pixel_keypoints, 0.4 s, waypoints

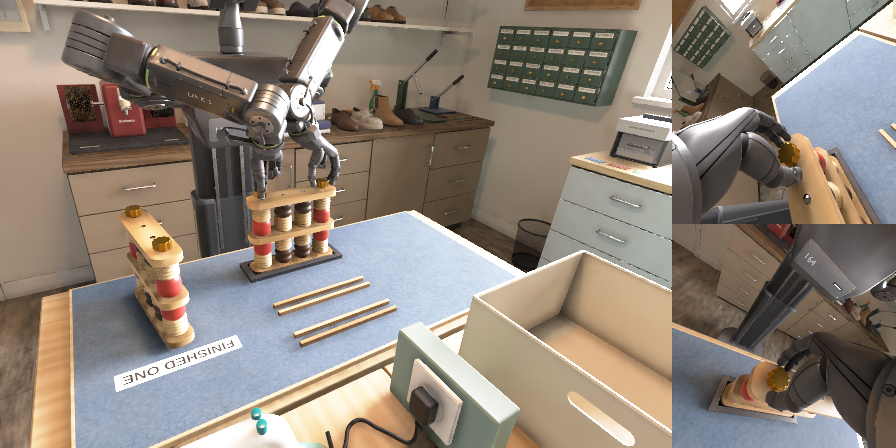R -159 -70 827, -4 92 39, -21 -39 90, 36, tips 12 15 104, 20 63 105, 5 64 105, -9 33 55, -18 33 50. L -32 -98 898, -10 91 40, -74 21 -65, 36, tips 13 -15 104, 20 -64 105, 5 -64 106, -8 -33 55, -18 -33 50. Base. Camera 526, 5 -89 -45

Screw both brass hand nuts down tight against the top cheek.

R423364499424454503425444496t500505500i500496500m500496500r500500500l500500500 L490357500477436504493433496t500495500i500505500m500506500r500500500l500500500 B500500500
